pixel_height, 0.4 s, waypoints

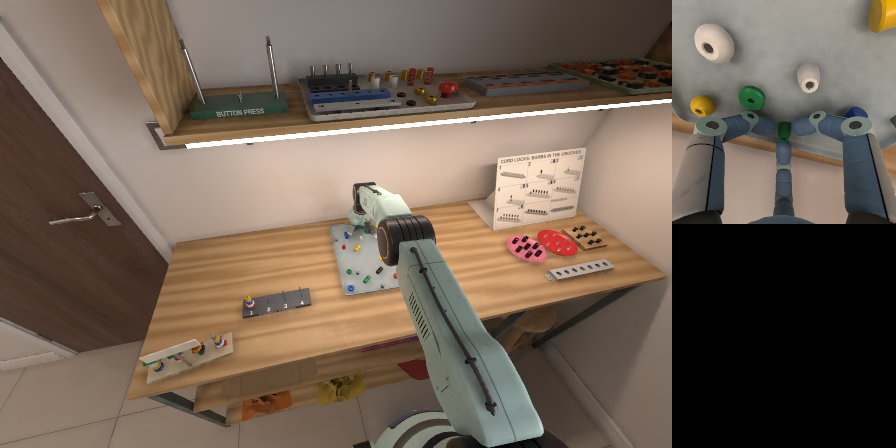R 87 765 741, -5 96 28, -100 -6 2, 21, tips 0 -18 132, 16 9 132, -16 9 132. Base. Camera 774, 0 71 71, 100 0 0

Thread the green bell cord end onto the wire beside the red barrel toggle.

R355226009500500500490t500506500i496498500m504498500 B500500500
